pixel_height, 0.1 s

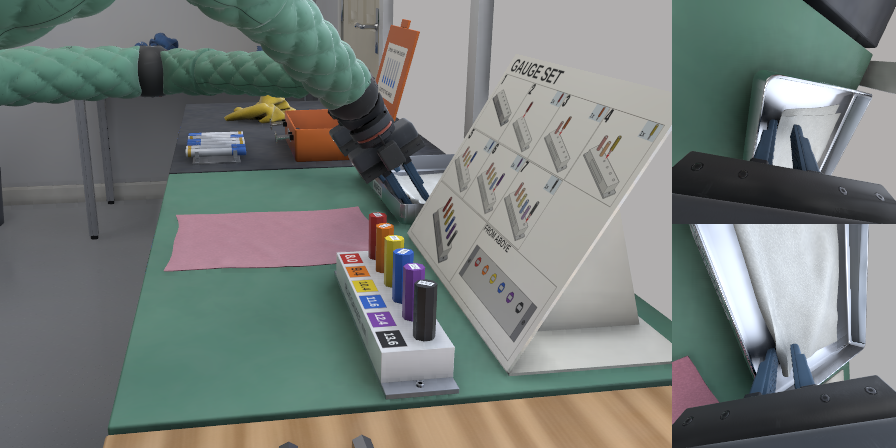R 129 337 1175, 52 85 8, 84 -53 14, 20. L 97 337 1366, 52 85 8, 84 -53 14, 20. Base. Camera 362, 0 31 95, 100 0 0

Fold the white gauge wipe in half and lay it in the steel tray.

R413192034500500500501 L386164035500500500500 B500500500
